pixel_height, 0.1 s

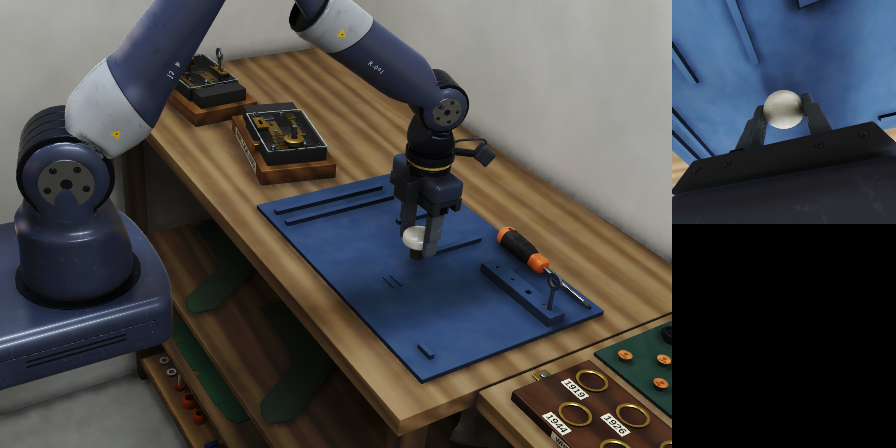R 170 688 1070, 0 100 0, 51 0 -86, 47. Base. Camera 755, 4 53 85, 100 -7 0

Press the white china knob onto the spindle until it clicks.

R407203109500496500490 B500500500
